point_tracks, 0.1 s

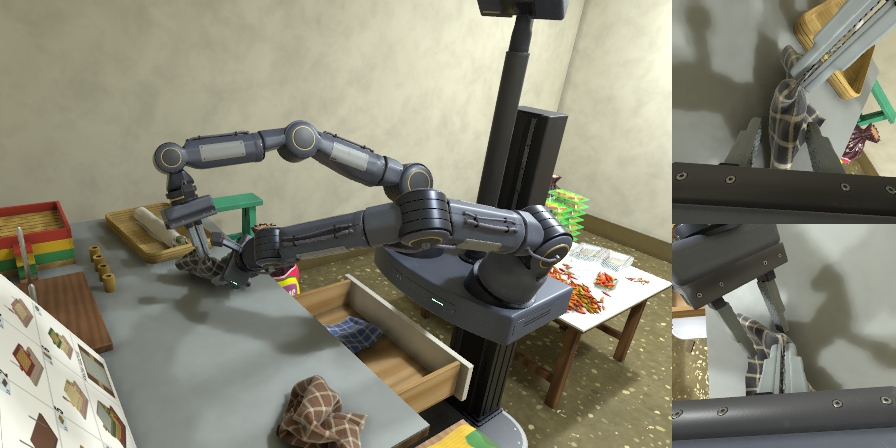R -310 63 1101, 29 94 17, -80 34 -50, 3. L -271 111 1121, -63 28 73, 26 -80 54, 47. Base. Camera 1390, 7 -92 -39
0: (184.3, 201.3, 1.080)
1: (206.5, 248.4, 1.106)
2: (197.4, 251.9, 1.095)
10: (245.7, 258.0, 1.034)
11: (226.4, 257.8, 1.139)
12: (215.5, 281.8, 1.103)
base: (0.000, 0.000, 0.000)

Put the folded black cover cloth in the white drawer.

0: (184.3, 201.3, 1.080)
1: (206.4, 248.5, 1.106)
2: (197.7, 251.9, 1.095)
10: (242.3, 260.0, 1.046)
11: (223.4, 259.7, 1.151)
12: (212.6, 283.5, 1.115)
